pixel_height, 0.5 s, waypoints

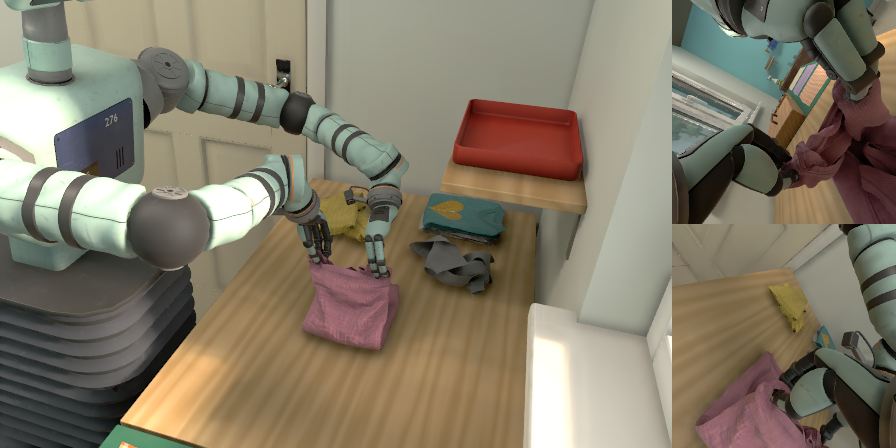R -18 592 854, 18 95 -25, 38 17 91, 0, tips 14 36 102, 17 49 105, 3 48 104. L 94 591 818, 16 92 -35, 25 31 92, 2, tips 13 -33 103, 18 -48 105, 3 -47 104. Base. Camera 723, 1 52 86, 100 -2 0

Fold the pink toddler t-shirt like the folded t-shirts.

R327254104492499499500t500511495i500490496m500497499 L387266104489501500498t500494498i500505498m500502499 B500500500
